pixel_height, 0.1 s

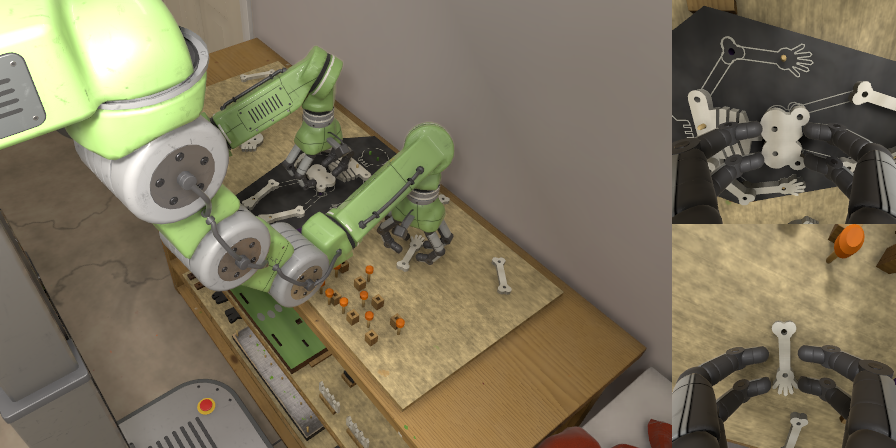R 163 871 768, 0 100 0, -88 0 47, 28, tips 18 -22 131, 18 22 131, -18 22 130, -18 -22 130. L -21 845 948, 0 100 0, -82 0 -58, 40, tips 18 26 131, 18 -29 130, -18 -28 130, -18 29 131. Base. Camera 893, 1 72 69, 100 -2 0

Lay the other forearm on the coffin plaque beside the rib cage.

R410252015i500500500m500500501r500500501 L317177045500500500485t500494498i500510496m500509497r500490496 B500500500
